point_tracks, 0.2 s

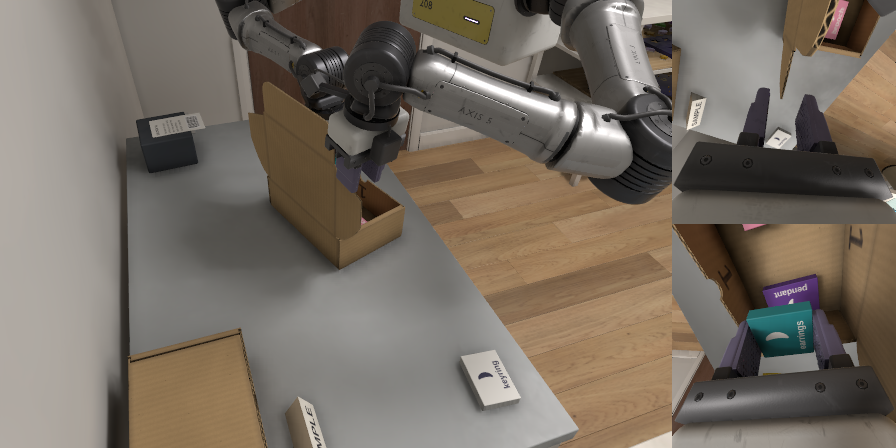R -21 -123 926, -1 75 66, -83 36 -42, 54. L 32 -72 686, -11 64 76, 80 -40 45, 30. Base. Camera 633, 1 -75 -66
0: (323.7, 100.7, 0.846)
1: (340.3, 152.5, 0.941)
2: (307.4, 164.5, 0.910)
10: (371.9, 101.6, 0.595)
11: (371.6, 165.9, 0.698)
12: (343.9, 178.5, 0.675)
base: (0.000, 0.000, 0.000)

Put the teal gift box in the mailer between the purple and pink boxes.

0: (336.6, 126.0, 0.848)
1: (351.0, 174.8, 0.944)
2: (320.4, 188.2, 0.911)
10: (372.0, 101.6, 0.595)
11: (371.6, 165.8, 0.697)
12: (343.9, 178.5, 0.675)
